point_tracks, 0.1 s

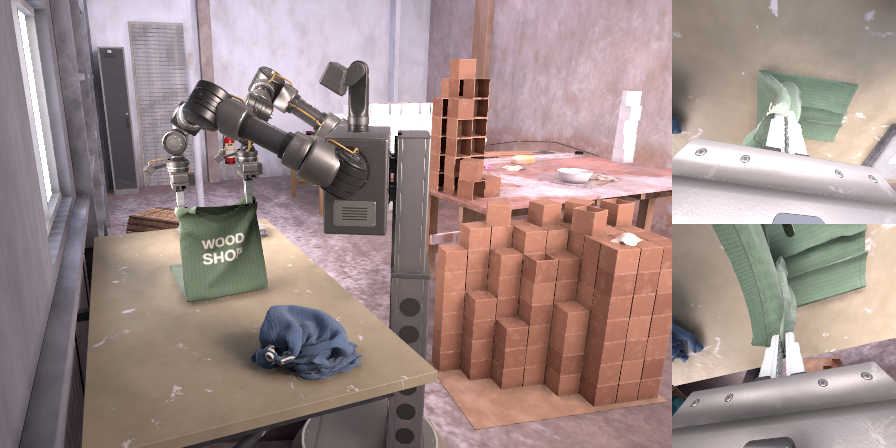R -276 -80 1660, 0 96 27, -35 -25 90, 7. L -468 -41 1591, 0 96 28, -35 -26 90, 2. Base. Camera 1467, 0 -96 -27
0: (245.9, 160.0, 1.627)
1: (248.6, 198.7, 1.648)
2: (246.9, 196.9, 1.672)
10: (177.3, 170.2, 1.558)
11: (180.2, 208.5, 1.601)
12: (180.9, 210.2, 1.581)
base: (0.000, 0.000, 0.000)

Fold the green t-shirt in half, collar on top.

0: (244.7, 160.6, 1.614)
1: (247.6, 199.5, 1.634)
2: (245.5, 197.7, 1.659)
10: (175.5, 171.3, 1.537)
11: (178.4, 210.2, 1.579)
12: (179.3, 211.8, 1.561)
base: (0.000, 0.000, -0.029)
